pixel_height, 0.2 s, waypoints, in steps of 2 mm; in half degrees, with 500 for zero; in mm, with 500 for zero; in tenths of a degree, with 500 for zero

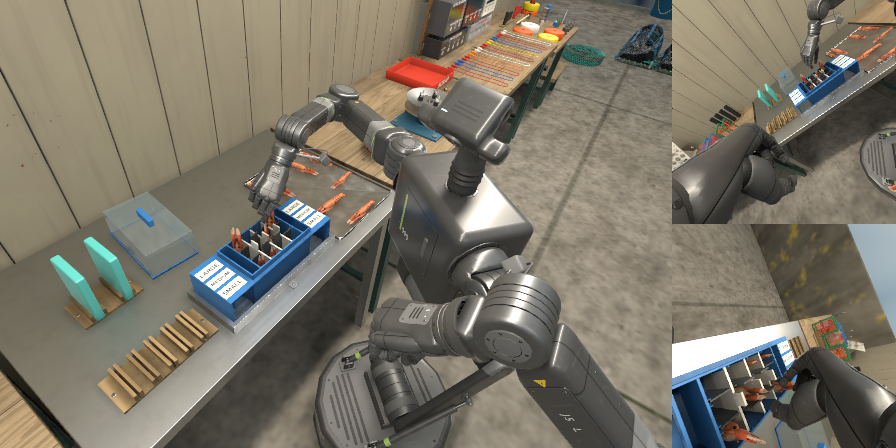R -131 702 783, -30 95 5, -16 0 -99, 12, tips 15 27 124, 15 65 126, 6 44 73, -10 40 65, -22 40 59. L 126 517 294, 0 100 0, 83 0 -56, 9, tips 15 -30 124, 16 -65 126, 6 -43 74, -10 -40 66, -21 -40 59. Base. Camera 1753, 5 68 73, 100 -7 0

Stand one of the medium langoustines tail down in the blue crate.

R265219513502499510501t500500500i500501500m500500501l500499501 L396350618500500500501t500500500i501500500m500500500r500499500l500500499 B500500500
